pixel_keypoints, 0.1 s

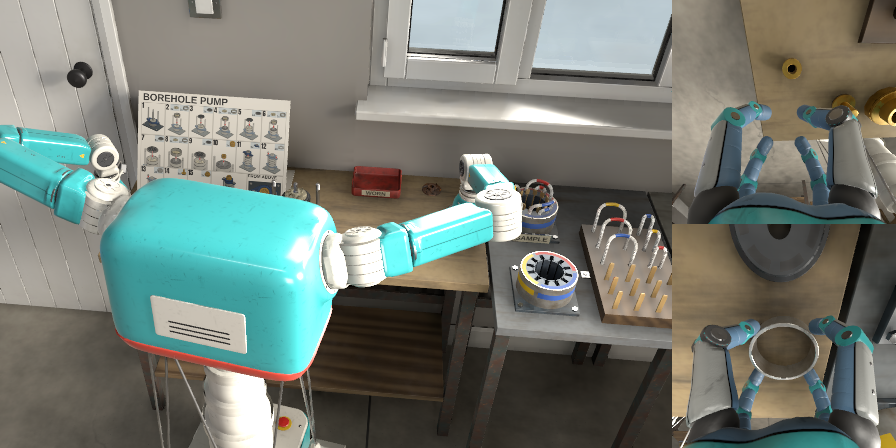R 339 23 1877, -2 75 66, 64 51 -57, 72, tips 0 -43 123, 43 0 123, 0 43 123, -43 0 123. L -567 -8 1834, -1 77 64, 80 -38 47, 42, tips 0 28 123, 27 0 123, 0 -28 123, -27 0 123. Camera 1247, 2 -76 -65

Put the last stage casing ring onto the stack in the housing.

R632459500615500498637523502t500510499i486500498m500486498r514500498 L273438500294486501270502499t500500499i500500500m500500500r500500500
